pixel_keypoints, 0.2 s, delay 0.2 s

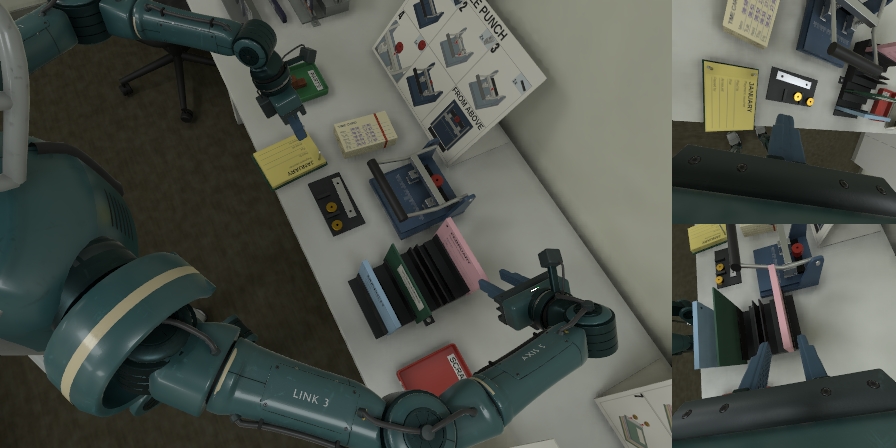R 294 105 795, -29 -20 94, 91 -38 20, 35. L -74 -189 893, 30 56 77, 42 65 -64, 0. Base. Camera 1745, 5 -38 -93

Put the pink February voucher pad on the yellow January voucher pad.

R702617512643591511668573511 L440293500466368498461358502 B500500500
